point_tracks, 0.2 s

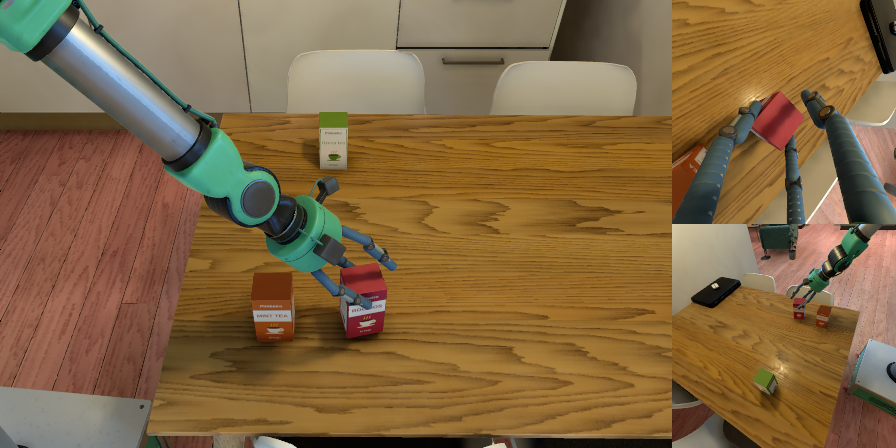R 54 90 976, 61 45 66, 76 -57 -31, 71. Camera 1640, 1 -71 -71
0: (323.0, 246.9, 0.897)
1: (346.8, 292.0, 0.990)
2: (389.3, 262.4, 0.962)

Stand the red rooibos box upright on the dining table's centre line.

0: (321.5, 220.8, 0.902)
1: (345.9, 268.5, 0.994)
2: (387.9, 240.0, 0.964)
